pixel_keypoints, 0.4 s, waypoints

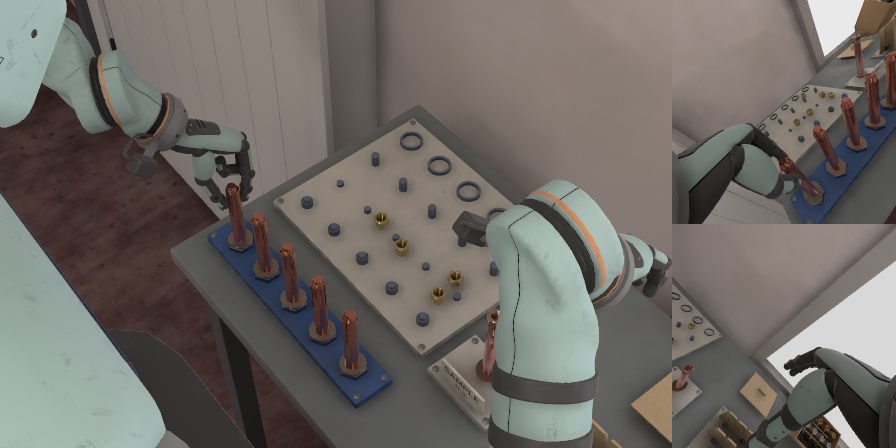R 221 72 868, 4 63 78, 80 -49 36, 81, tips 13 -10 103, 18 89 104, 3 90 105. L -118 -33 1202, 16 77 62, -89 39 -25, 5, tips 14 -26 105, 14 -49 106, 5 -38 53. Base. Camera 998, -4 -63 -78

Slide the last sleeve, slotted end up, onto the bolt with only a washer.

R787492500719676500803581500t500500500 L373330502390463503405454502t501490497i501510497m500500500
